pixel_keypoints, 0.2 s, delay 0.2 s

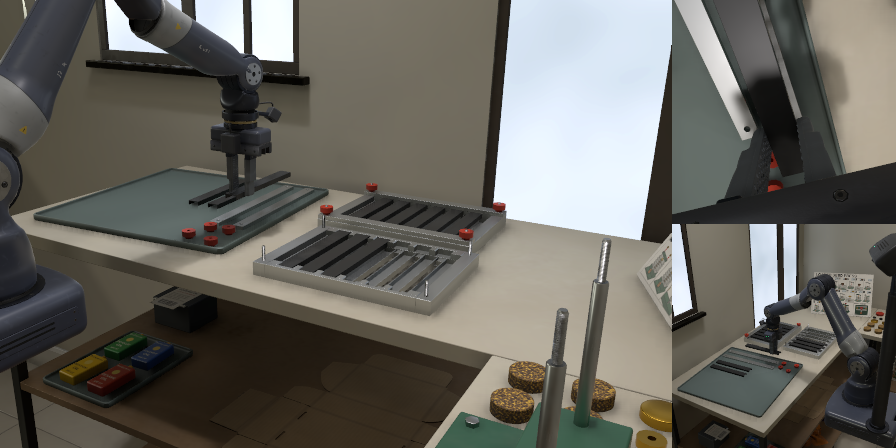R -185 -71 1373, -2 95 31, 90 16 -41, 25. Base. Camera 445, 1 -95 -31

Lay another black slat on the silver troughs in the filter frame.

R431367444428461441437462448 B500500500
